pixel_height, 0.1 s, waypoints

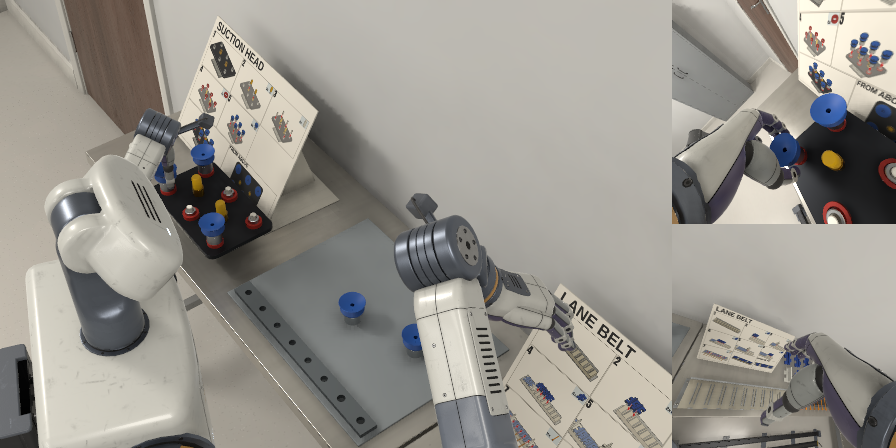R 180 926 736, 0 100 0, 96 0 28, 96, tips 15 -12 123, 21 106 124, 4 106 125, -13 107 122, -28 104 102. L -397 1342 1522, 1 100 0, 43 0 -90, 49, tips 15 -15 124, 24 -79 126, 6 -80 125, -10 -40 66, -21 -39 60. Base. Camera 1445, -2 70 71, 100 3 0

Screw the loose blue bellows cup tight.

R508338518t500500500 L164173103499427501490t500495500i500505500m500505500r500500499l500500500 B500500500
